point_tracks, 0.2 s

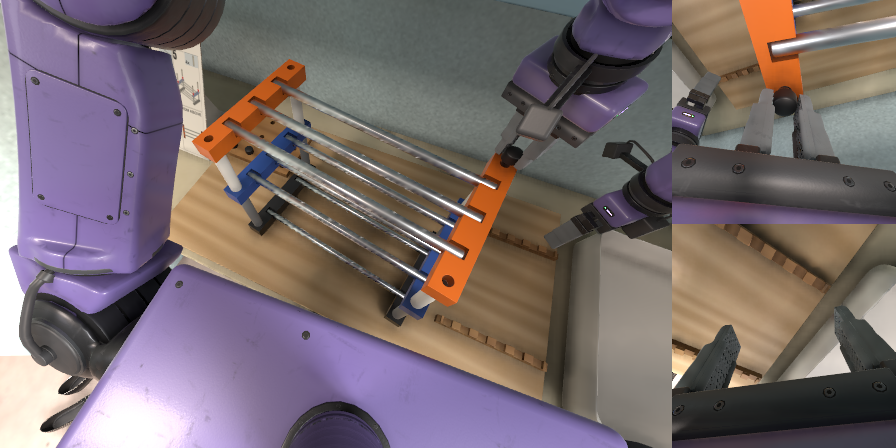R 461 16 504, 0 44 90, 96 -26 12, 94. L 244 -99 355, 14 35 93, -58 -73 36, 23. Base. Head 20 64. Camera 633, 0 -44 -90
0: (642.1, 198.3, 0.396)
1: (551.1, 239.2, 0.497)
2: (601.8, 223.7, 0.511)
10: (582.2, 70.3, 0.244)
11: (503.9, 139.2, 0.363)
12: (530.0, 159.4, 0.348)
base: (0.000, 0.000, 0.000)
head: (0.349, 1.115)

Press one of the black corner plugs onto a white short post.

0: (642.1, 198.3, 0.396)
1: (551.0, 239.2, 0.497)
2: (601.8, 223.7, 0.511)
10: (574.8, 77.6, 0.250)
11: (507.6, 148.0, 0.365)
12: (519.6, 157.3, 0.358)
